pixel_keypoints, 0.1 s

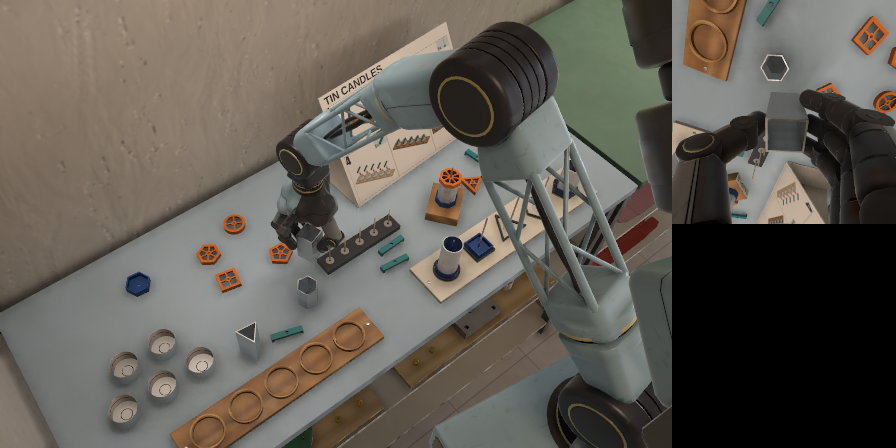R -54 29 1415, -1 58 81, -84 -44 31, 36, tips 0 -30 176, 30 25 178, 0 30 178, -30 26 178. Base. Camera 1349, 0 -58 -81

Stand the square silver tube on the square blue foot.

R501454498509514500494499498t500504499i500500500m500494499r500501500
